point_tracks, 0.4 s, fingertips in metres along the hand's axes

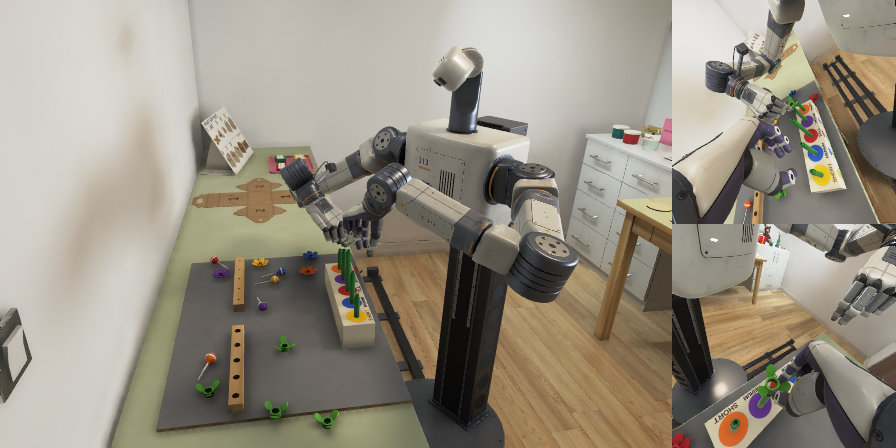R 16 49 1365, 24 82 52, 62 29 -73, 3, tips 16 33 124, 16 57 125, 6 44 65, -10 42 58, -21 41 53. L 71 54 1171, -4 91 42, 41 40 -82, 23, tips 15 -28 125, 24 -66 125, 6 -66 125, -10 -40 66, -21 -39 59. Base. Camera 806, 1 -91 -41
0: (330.0, 204.1, 1.302)
1: (338.2, 239.4, 1.373)
2: (343.4, 242.0, 1.357)
3 thumb: (0.016, 0.033, 0.124)
4 index: (0.016, 0.057, 0.125)
5 middle: (0.006, 0.044, 0.065)
6 ring: (-0.010, 0.042, 0.058)
7 little: (-0.021, 0.041, 0.053)
10: (368.6, 198.7, 1.121)
11: (369.4, 250.0, 1.153)
12: (361.0, 242.0, 1.189)
13 thumb: (0.015, -0.028, 0.125)
14 index: (0.024, -0.066, 0.125)
15 middle: (0.006, -0.066, 0.125)
16 ring: (-0.010, -0.040, 0.066)
17 little: (-0.021, -0.039, 0.059)
base: (0.000, 0.000, 0.000)

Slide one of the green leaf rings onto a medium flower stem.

0: (330.1, 206.1, 1.305)
1: (338.6, 241.3, 1.375)
2: (343.1, 243.6, 1.360)
3 thumb: (0.016, 0.036, 0.123)
4 index: (0.016, 0.053, 0.124)
5 middle: (0.006, 0.044, 0.068)
6 ring: (-0.010, 0.041, 0.060)
7 little: (-0.021, 0.040, 0.054)
10: (368.6, 198.7, 1.121)
11: (369.4, 249.9, 1.153)
12: (361.0, 241.9, 1.189)
